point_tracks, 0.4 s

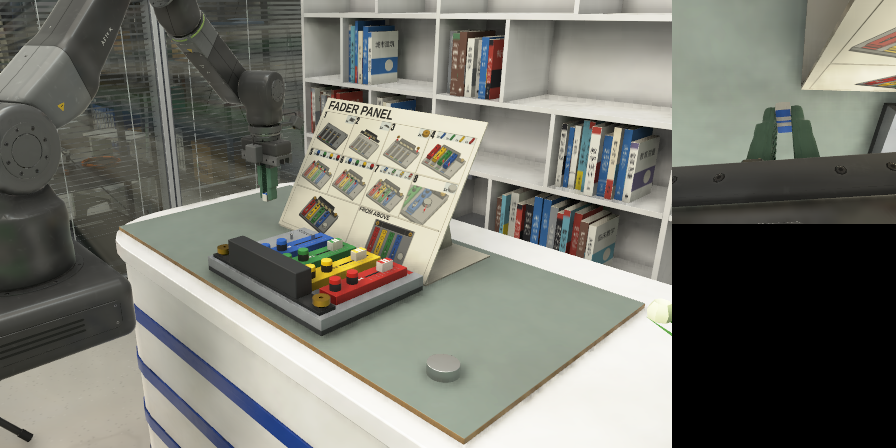R -148 -68 1311, 1 94 35, 75 22 -63, 13. Base. Camera 465, -1 -94 -34
0: (264.7, 138.1, 1.270)
1: (262.4, 190.7, 1.321)
2: (272.7, 193.6, 1.301)
base: (0.000, 0.000, 0.000)

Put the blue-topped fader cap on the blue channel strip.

0: (286.3, 141.0, 1.158)
1: (285.2, 199.0, 1.206)
2: (291.8, 201.2, 1.192)
